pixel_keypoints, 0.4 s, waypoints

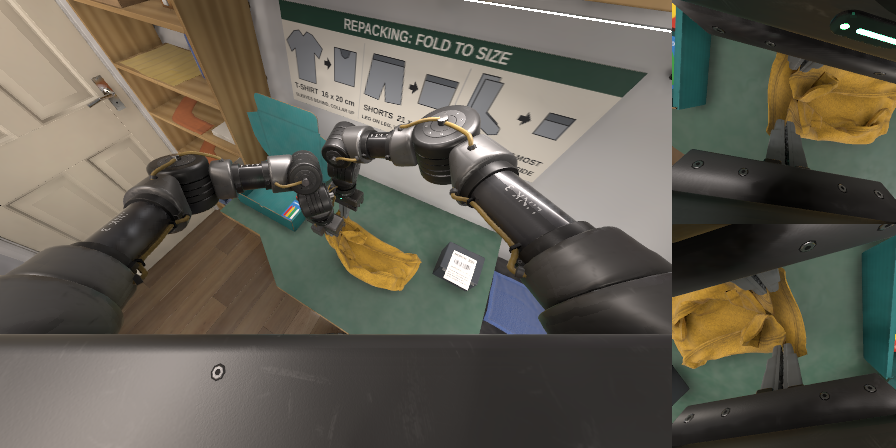R 31 -36 772, 4 56 83, -83 -44 34, 2. L -18 26 734, 16 40 90, 83 44 -34, 2. Base. Head 0 57. Camera 765, 0 -54 -84

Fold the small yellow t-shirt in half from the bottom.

R507447494512486492504480497 L486486494495510497492508492
